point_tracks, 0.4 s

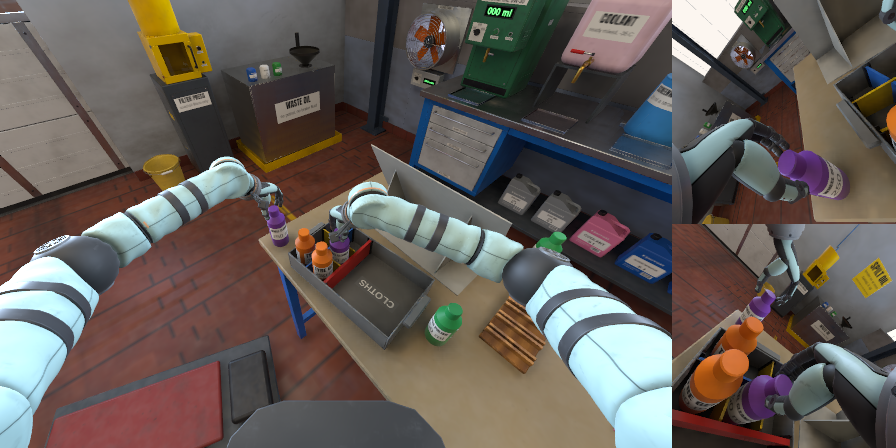R 8 26 669, 0 68 73, -45 -66 60, 22, tips 13 22 104, 17 56 105, 3 56 105. L -182 -41 742, 0 69 73, -39 67 -63, 47, tips 13 -10 105, 18 -69 106, 3 -69 105. Base. Head 0 45. Camera 1503, 0 -69 -72
0: (338.7, 198.7, 0.581)
1: (341.8, 238.4, 0.656)
2: (334.5, 227.6, 0.682)
3: (0.013, 0.022, 0.104)
4: (0.017, 0.056, 0.105)
5: (0.003, 0.056, 0.105)
10: (263.8, 174.9, 0.655)
11: (265.8, 216.3, 0.721)
12: (278.4, 201.8, 0.763)
13: (0.013, -0.010, 0.105)
14: (0.018, -0.069, 0.106)
15: (0.003, -0.069, 0.105)
base: (0.000, 0.000, 0.000)
head: (0.001, 0.785)

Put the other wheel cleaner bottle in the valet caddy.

0: (338.7, 201.6, 0.587)
1: (340.4, 238.6, 0.667)
2: (335.8, 231.8, 0.683)
3: (0.015, 0.047, 0.095)
4: (0.017, 0.039, 0.099)
5: (0.004, 0.047, 0.101)
10: (264.2, 176.2, 0.659)
11: (266.2, 217.3, 0.725)
12: (278.6, 202.8, 0.767)
13: (0.012, -0.009, 0.105)
